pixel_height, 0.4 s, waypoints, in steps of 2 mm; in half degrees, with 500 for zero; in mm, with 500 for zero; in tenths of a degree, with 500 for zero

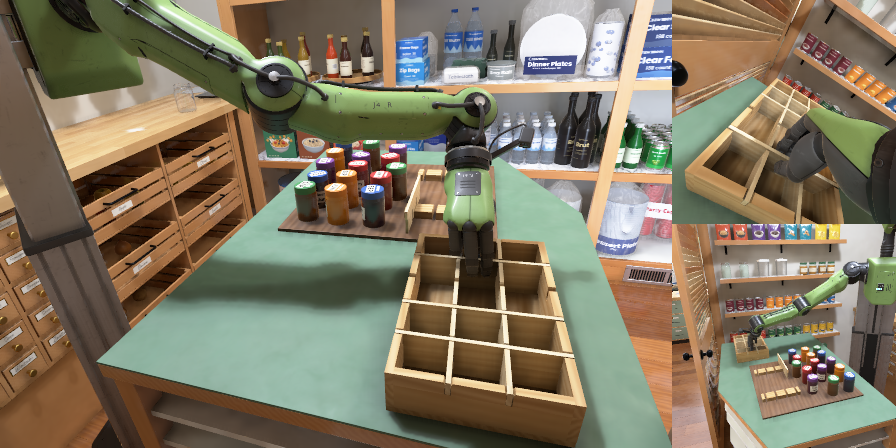R 178 346 505, 6 99 -8, -31 -6 -95, 1, tips 16 38 124, 25 53 126, 6 54 125, -10 41 58. Base. Camera 1293, -4 46 89, 100 8 0

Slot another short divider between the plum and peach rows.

R478266473500500500512t500493500i500508500m500507500r500500502 B500500500
